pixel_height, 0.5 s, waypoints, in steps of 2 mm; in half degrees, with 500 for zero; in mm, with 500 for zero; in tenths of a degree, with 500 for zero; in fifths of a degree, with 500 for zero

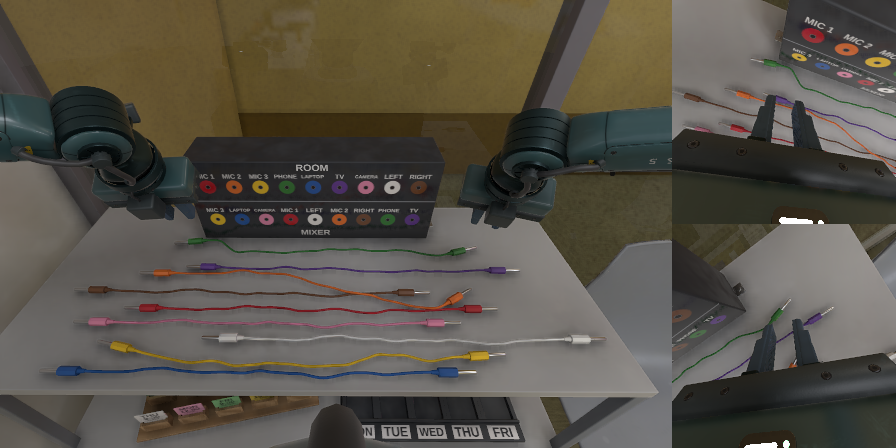R 251 350 412, 17 88 45, 93 0 -36, 22. L -248 322 399, -6 88 47, 99 0 11, 22. Base. Head 0 41. Camera 1280, 0 66 75, 100 0 0

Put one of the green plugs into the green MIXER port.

R464235429500569499500 L178210479 B500500500
